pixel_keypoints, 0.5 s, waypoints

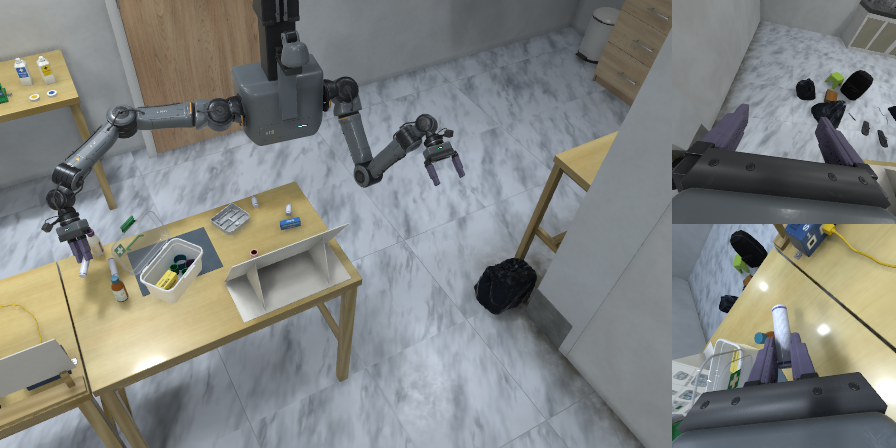R -840 113 1876, 32 94 12, -91 27 30, 22. L 398 -163 1976, 36 92 -15, -90 30 -31, 94. Base. Camera 2465, 3 -67 -74

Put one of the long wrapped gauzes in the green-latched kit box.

R248468476260521470258521478 L598384500 B500500500
